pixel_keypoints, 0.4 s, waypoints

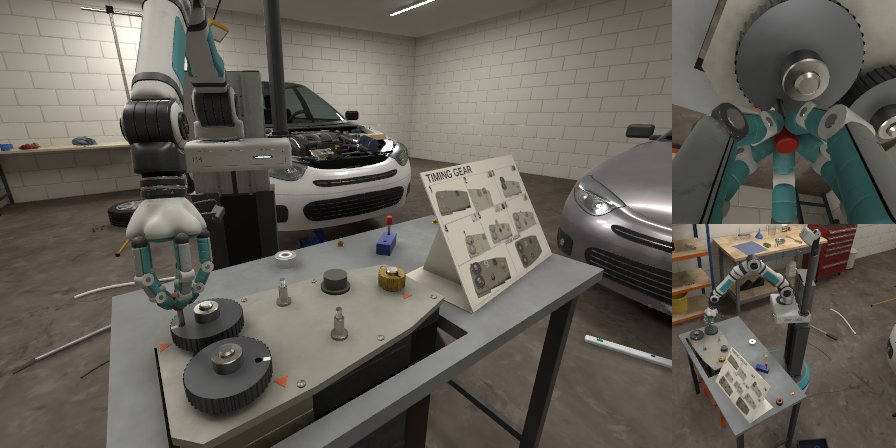R -241 110 483, 7 99 9, 18 8 -98, 13, tips 0 -14 147, 14 -5 147, 9 12 146, -8 11 147, -12 -4 146. Base. Camera 385, -2 -94 -33

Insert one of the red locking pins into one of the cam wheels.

R333496504343610492340615518t501515491i478508485m488481486r514485488l519504488 B500500500
